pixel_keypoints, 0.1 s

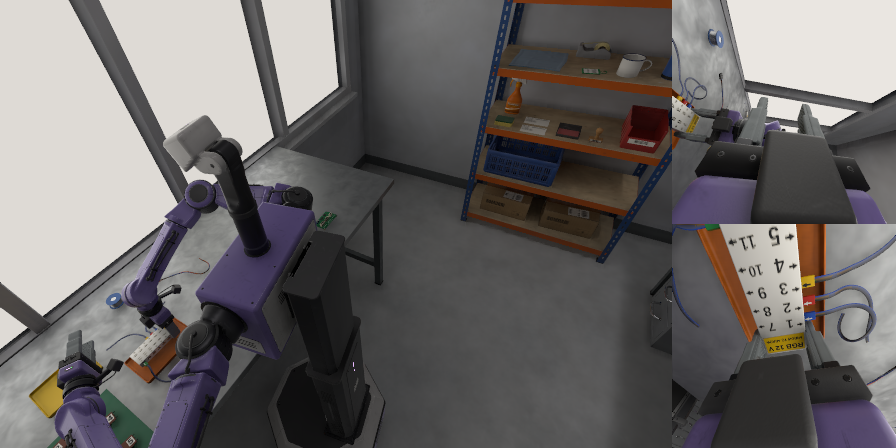R -560 351 1197, 9 71 70, -84 -32 44, 55. L -665 307 932, -47 -58 66, -10 -71 -69, 45. Base. Camera 1074, -10 -71 -69

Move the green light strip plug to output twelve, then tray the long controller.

R319626504341662505329649502 L246733500 B500500500
